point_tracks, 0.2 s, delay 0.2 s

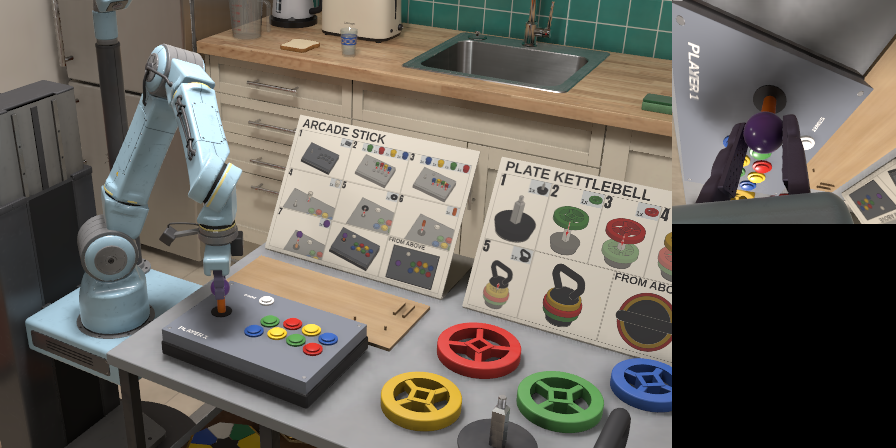R -207 104 1606, -1 90 44, -6 -44 90, 32. Camera 912, 1 -90 -44
0: (216.3, 220.6, 1.553)
1: (219.0, 288.0, 1.582)
2: (220.7, 273.4, 1.629)

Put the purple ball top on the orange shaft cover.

0: (223.0, 224.9, 1.547)
1: (215.8, 288.8, 1.588)
2: (236.8, 281.3, 1.612)
